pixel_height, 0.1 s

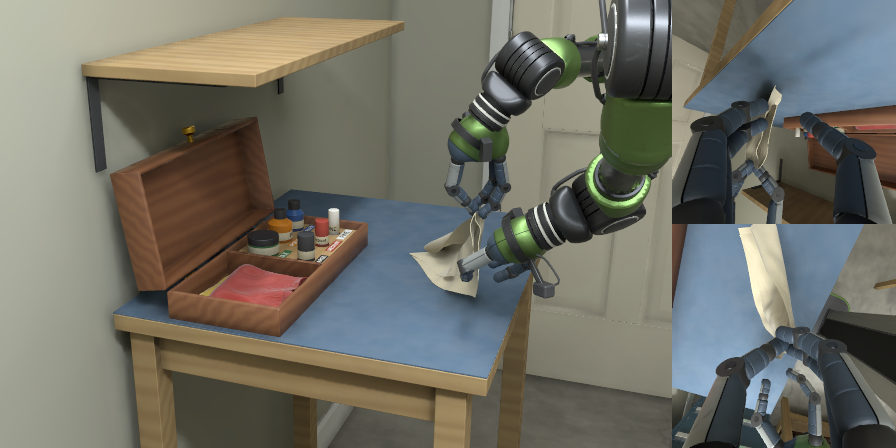R 216 411 1251, 5 97 22, 99 -8 13, 0, tips 0 -3 144, 12 0 145, -12 9 146. L 216 479 1153, -30 67 68, -91 1 -40, 34, tips 0 26 145, 12 -25 146, -12 -25 146. Base. Camera 559, 0 33 94, 100 0 0

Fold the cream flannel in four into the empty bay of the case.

R474205148t500524484i500484491m500478489 L482270079500500500499t500500500i500500500m500500500 B500500500
